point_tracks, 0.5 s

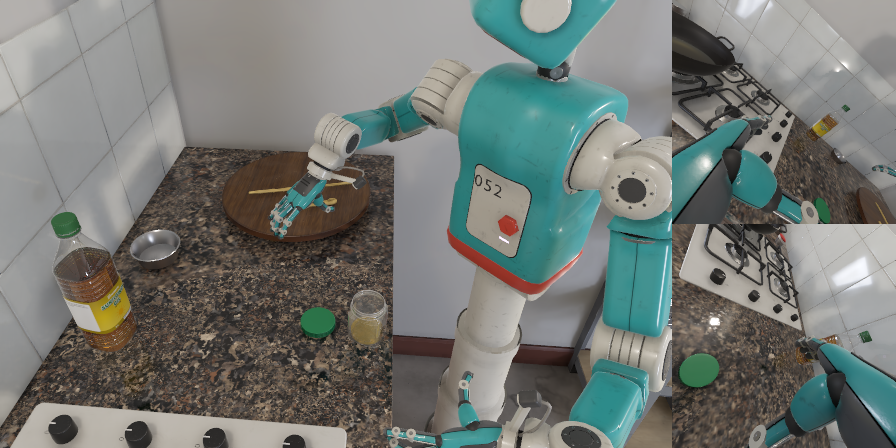R -50 3 875, 1 78 62, -77 40 -50, 63, tips 10 -25 70, 14 87 70, 2 88 71, -8 88 69, -21 83 54. L 102 199 580, -50 -51 70, 84 -50 23, 63, tips 10 25 69, 14 -89 70, 2 -88 71, -8 -88 68, -20 -83 55. Camera 748, -1 -78 -62
0: (302.6, 165.3, 0.800)
1: (324.7, 215.2, 0.896)
2: (286.1, 234.7, 0.854)
3: (0.010, -0.025, 0.070)
4: (0.014, 0.087, 0.070)
5: (0.002, 0.088, 0.071)
6: (-0.008, 0.088, 0.069)
7: (-0.021, 0.083, 0.054)
10: (499.8, 488.6, 0.495)
11: (452.2, 375.8, 0.589)
12: (394.3, 418.0, 0.570)
13: (0.010, 0.025, 0.069)
14: (0.014, -0.089, 0.070)
15: (0.002, -0.088, 0.071)
16: (-0.008, -0.088, 0.068)
17: (-0.020, -0.083, 0.055)

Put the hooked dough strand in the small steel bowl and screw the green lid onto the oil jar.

0: (304.1, 190.7, 0.830)
1: (325.4, 236.4, 0.925)
2: (288.2, 256.2, 0.883)
3: (0.010, -0.024, 0.070)
5: (0.003, 0.088, 0.071)
10: (491.0, 510.0, 0.525)
11: (447.1, 399.4, 0.619)
12: (391.8, 440.3, 0.600)
15: (0.003, -0.088, 0.071)
17: (-0.021, -0.083, 0.054)
